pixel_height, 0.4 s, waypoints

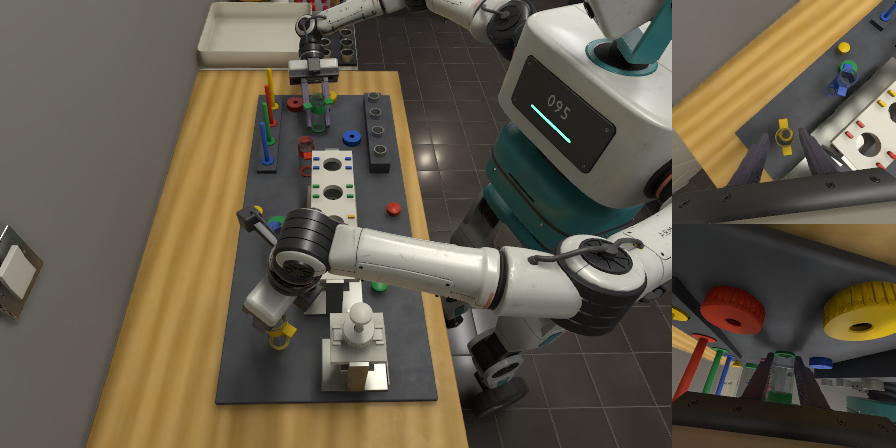R -32 739 905, 11 52 -84, 99 0 13, 37. L -89 639 319, -25 96 16, 55 0 84, 54. Base. Camera 777, 1 79 61, 100 -2 0

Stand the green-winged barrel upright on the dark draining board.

R317125030500500500540 L273309137500501500500 B499500500
